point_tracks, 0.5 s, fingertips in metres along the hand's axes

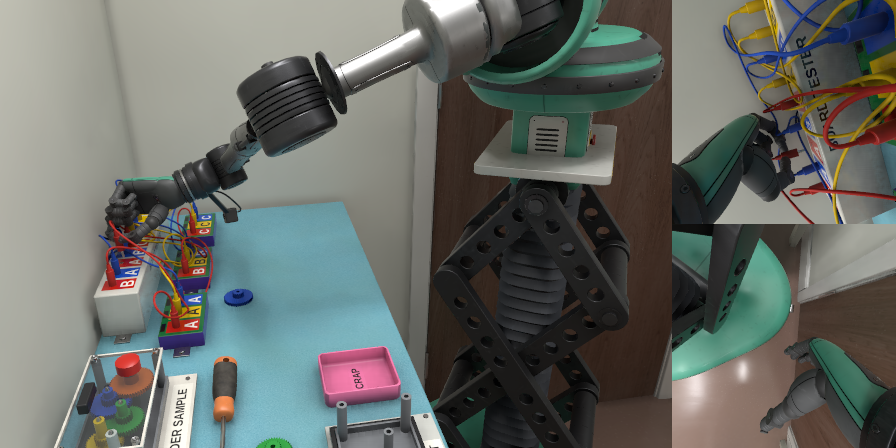R 481 298 1392, 66 75 8, -62 48 63, 96, tips 15 -12 123, 21 106 124, 4 106 125, -13 107 122, -28 104 102. L -364 27 915, -47 71 -53, 85 22 -47, 1, tips 17 -34 107, 21 -55 109, 7 -45 63, -10 -43 56, -22 -42 51. Base. Camera 1319, -3 -91 -42
0: (497.9, 307.4, 1.383)
1: (548.6, 334.9, 1.356)
2: (509.7, 350.8, 1.429)
3 thumb: (0.015, -0.012, 0.123)
4 index: (0.021, 0.106, 0.124)
5 middle: (0.004, 0.106, 0.125)
6 ring: (-0.013, 0.107, 0.122)
7 little: (-0.028, 0.104, 0.102)
10: (159.0, 190.0, 0.978)
11: (116.3, 241.1, 0.910)
12: (107.7, 238.1, 0.920)
13 thumb: (0.017, -0.034, 0.107)
14 index: (0.021, -0.055, 0.109)
15 middle: (0.007, -0.045, 0.063)
16 ring: (-0.010, -0.043, 0.056)
17 little: (-0.022, -0.042, 0.051)
base: (0.000, 0.000, 0.000)

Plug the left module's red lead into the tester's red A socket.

0: (498.0, 307.4, 1.383)
1: (548.6, 334.9, 1.356)
2: (509.7, 350.8, 1.429)
10: (157.3, 197.3, 0.984)
11: (114.5, 248.4, 0.916)
12: (106.3, 245.4, 0.926)
13 thumb: (0.018, -0.042, 0.103)
14 index: (0.020, -0.046, 0.104)
15 middle: (0.007, -0.044, 0.063)
16 ring: (-0.011, -0.043, 0.056)
17 little: (-0.022, -0.042, 0.050)
